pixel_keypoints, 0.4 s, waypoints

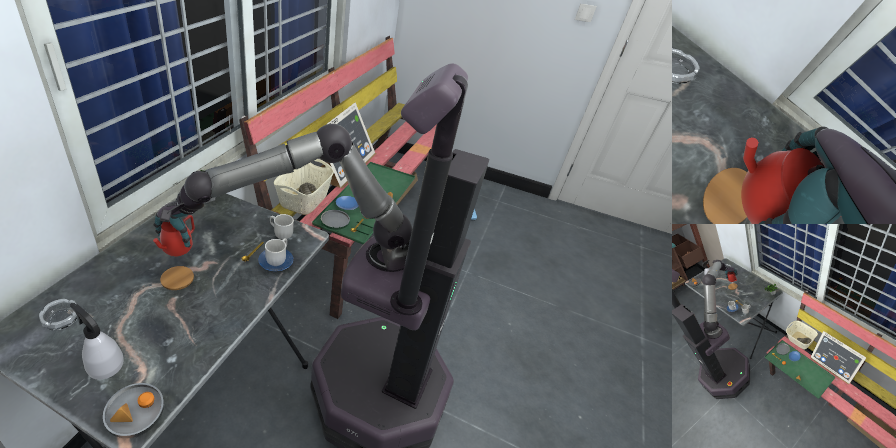R -461 38 1313, -6 78 62, -88 -33 33, 78, tips 15 0 125, 21 92 126, 4 93 125, -13 88 122, -27 89 109. Base. Camera 1771, 7 -78 -62

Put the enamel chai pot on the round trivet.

R332468499350525501328511498t500515501i500493500m500495500r500498500l500501500 B504515500
